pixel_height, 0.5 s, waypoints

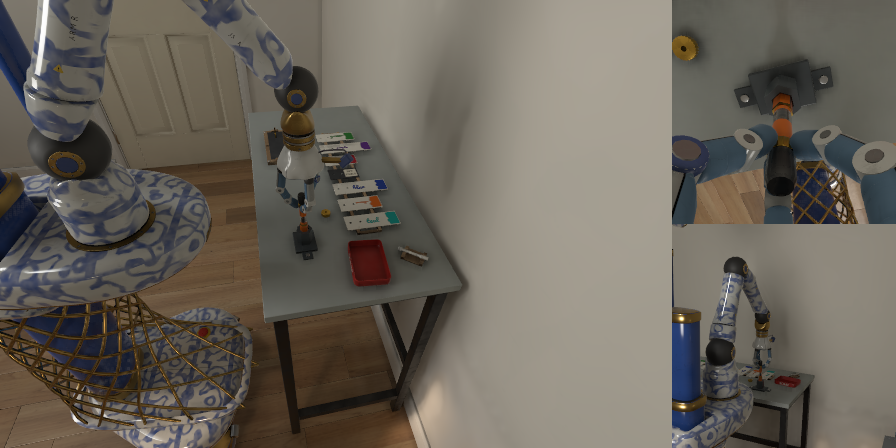R -58 497 591, 1 100 1, -53 1 -85, 10, tips 0 -13 145, 8 8 144, -15 3 146. Base. Camera 620, 2 68 73, 100 -3 0

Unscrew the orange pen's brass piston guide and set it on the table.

R301203124500478500490t500500500i502496500m500499500 B500500500
